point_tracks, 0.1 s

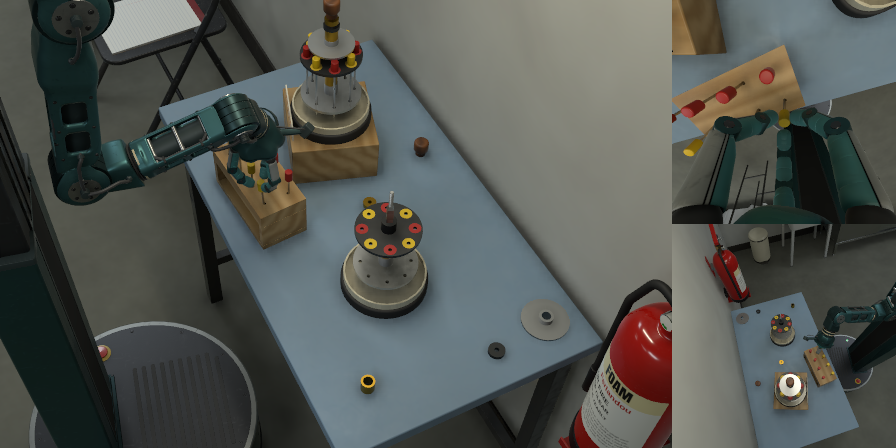R -143 -84 1758, -1 62 79, -37 73 -58, 18, tips 0 -17 153, 15 8 153, -16 9 152. Base. Camera 1503, 1 -62 -79
0: (255.5, 134.1, 1.664)
1: (263.3, 171.4, 1.769)
2: (254.9, 185.6, 1.747)
3: (0.000, -0.017, 0.153)
4: (0.015, 0.008, 0.153)
5: (-0.016, 0.009, 0.152)
base: (0.000, 0.000, 0.000)

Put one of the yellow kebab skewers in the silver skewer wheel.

0: (255.4, 135.8, 1.667)
1: (262.5, 174.4, 1.770)
2: (255.9, 185.5, 1.753)
3: (0.000, -0.012, 0.153)
4: (0.010, 0.005, 0.153)
5: (-0.012, 0.007, 0.152)
